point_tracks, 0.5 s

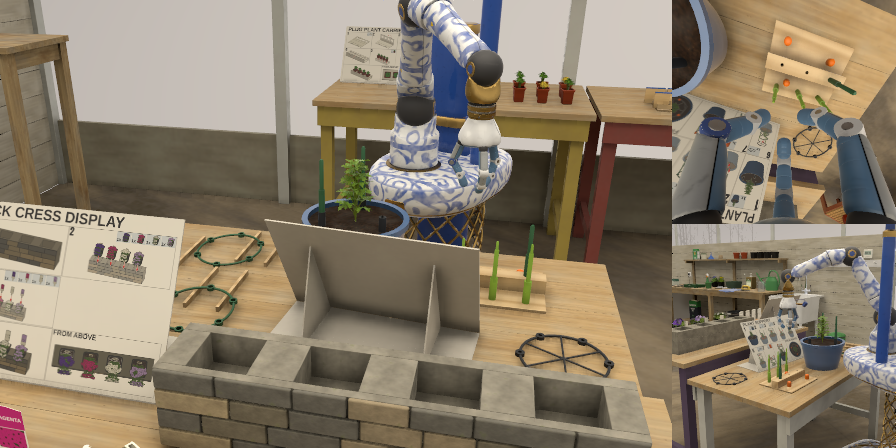R 310 -91 1484, 1 92 40, 89 17 -43, 37, tips 0 -26 146, 23 13 147, -23 13 146. Base. Camera 769, 0 -92 -39
0: (479.1, 129.0, 1.436)
1: (462.7, 179.9, 1.496)
2: (487.6, 183.7, 1.472)
3: (0.000, -0.026, 0.146)
4: (0.023, 0.013, 0.147)
5: (-0.023, 0.013, 0.146)
base: (0.000, 0.000, 0.000)

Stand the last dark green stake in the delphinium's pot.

0: (528.5, 150.6, 1.465)
1: (510.3, 200.2, 1.523)
2: (535.8, 203.9, 1.500)
